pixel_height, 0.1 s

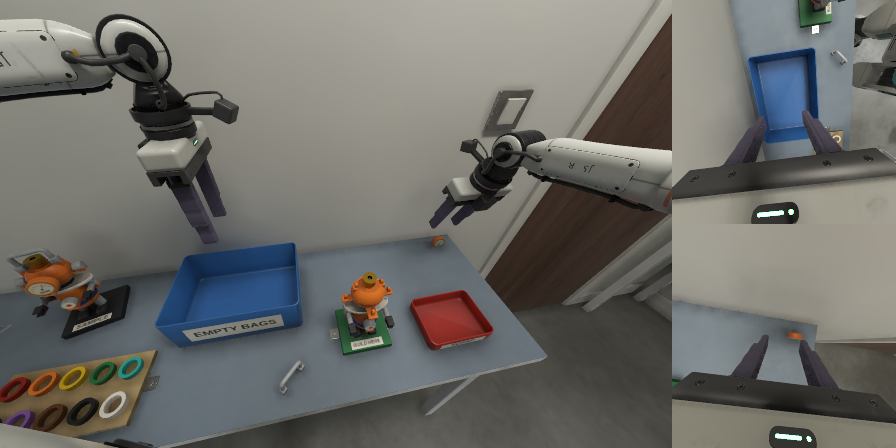R 305 397 484, -8 93 35, 98 1 21, 58. L -232 272 327, 0 100 0, 19 0 -98, 67. Base. Head 13 40. Camera 529, 0 64 77, 100 0 0

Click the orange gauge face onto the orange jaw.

R445224097505502501500 L213222257 B500500500
